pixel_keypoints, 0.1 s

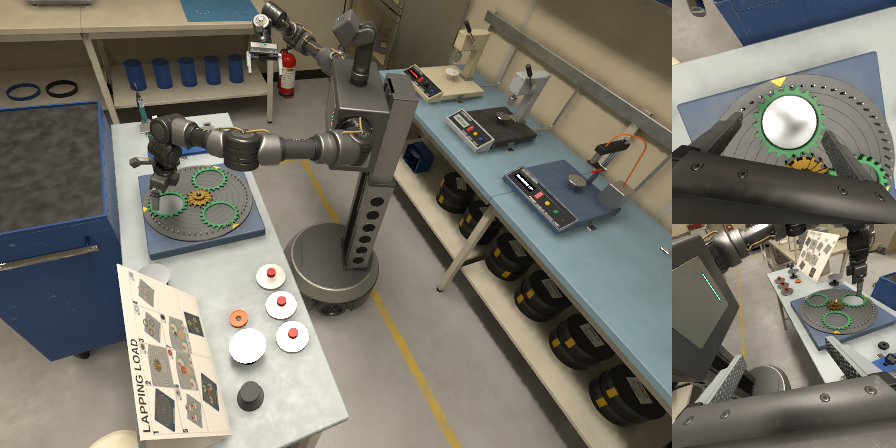R -282 -605 1492, 10 98 -19, -96 5 -28, 110. L -594 -101 1278, -37 60 72, 8 -74 66, 110. Base. Camera 1093, 14 -65 -75

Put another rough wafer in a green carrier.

R427234499445275499413272499 L328432476330450475320491474 B500500500
